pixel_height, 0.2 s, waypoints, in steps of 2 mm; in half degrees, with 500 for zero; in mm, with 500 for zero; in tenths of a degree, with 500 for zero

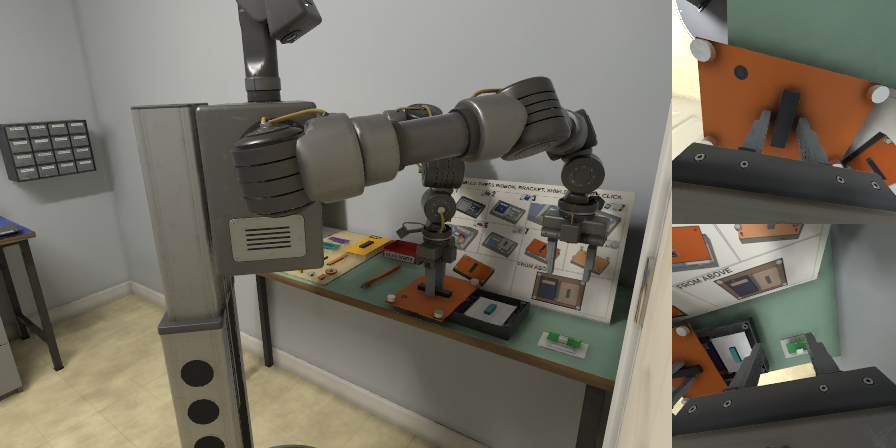R 471 368 786, 0 100 0, 77 0 -64, 56. L 225 455 909, 0 100 0, 64 0 77, 38. Base. Camera 1299, -1 30 95, 100 4 0

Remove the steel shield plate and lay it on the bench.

R554274460500529500500 L434284424500500500500 B500500500
